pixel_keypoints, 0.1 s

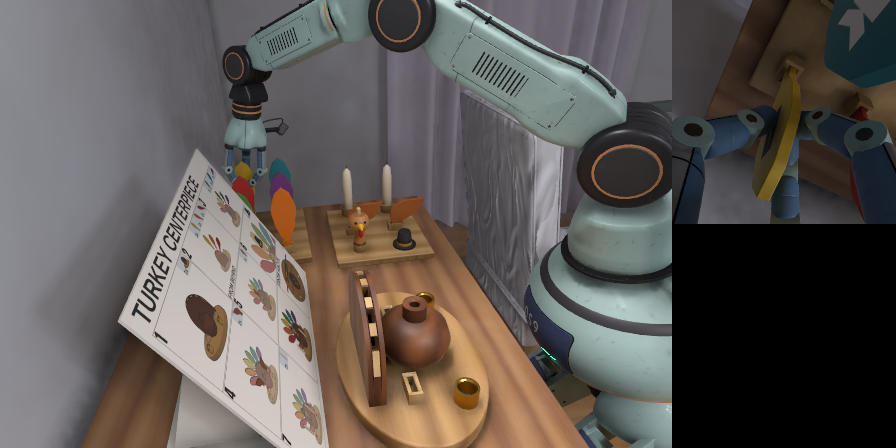R -203 -93 994, -12 87 48, 13 49 -86, 4, tips 0 -13 145, 6 5 144, -6 5 144. Base. Camera 481, -6 -88 -47

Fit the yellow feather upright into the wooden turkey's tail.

R409343488408420486407425492t500512495i490493493m510493493 B500500500
